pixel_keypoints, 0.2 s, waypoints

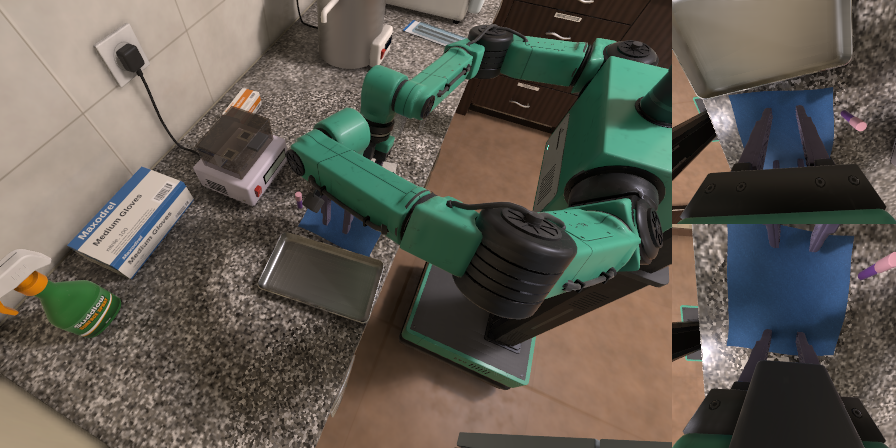R 56 -81 761, -13 70 70, -89 -39 23, 36. L 1 -2 691, -4 57 82, -89 -39 23, 34. Camera 1485, 0 -52 -86

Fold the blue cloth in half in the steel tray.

R534378503535453503513440503 L502449525489497522511512522
